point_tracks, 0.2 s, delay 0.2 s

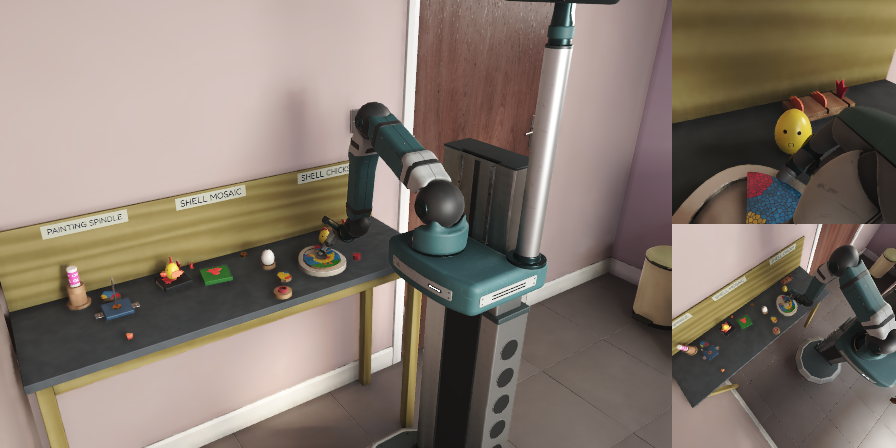R -45 82 1956, -60 66 45, 22 -41 89, 25, tips 15 20 125, 15 75 126, 7 45 64. Base. Camera 924, 0 -91 -42
0: (343.3, 224.1, 1.902)
1: (320.3, 250.0, 1.936)
2: (323.5, 244.2, 1.976)
3: (0.015, 0.020, 0.125)
4: (0.015, 0.075, 0.126)
5: (0.007, 0.045, 0.064)
base: (0.000, 0.000, 0.000)

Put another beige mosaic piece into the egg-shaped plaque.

0: (342.8, 224.0, 1.903)
1: (320.4, 248.8, 1.944)
2: (322.5, 244.9, 1.970)
3: (0.016, 0.027, 0.124)
4: (0.016, 0.067, 0.125)
